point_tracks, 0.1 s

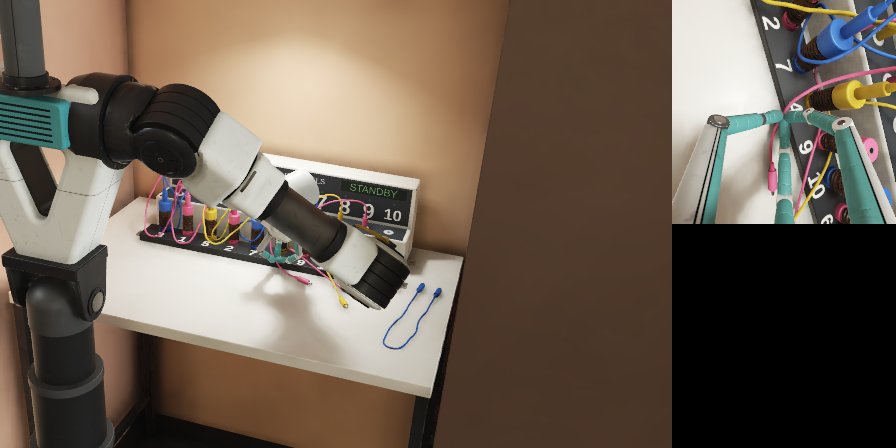R -141 80 1740, -21 50 84, 86 -31 40, 0, tips 0 -8 200, 4 4 200, -3 3 200. Base. Camera 864, 8 -90 -43
0: (283.1, 231.7, 1.639)
1: (271.9, 257.9, 1.736)
2: (279.4, 255.1, 1.744)
3: (0.000, -0.008, 0.200)
4: (0.004, 0.004, 0.200)
5: (-0.003, 0.003, 0.200)
base: (0.000, 0.000, 0.000)

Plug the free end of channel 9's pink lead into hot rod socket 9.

0: (275.1, 231.0, 1.633)
1: (263.8, 267.9, 1.710)
2: (274.8, 263.2, 1.726)
3: (0.000, 0.006, 0.195)
4: (-0.013, -0.007, 0.192)
5: (0.013, -0.007, 0.192)
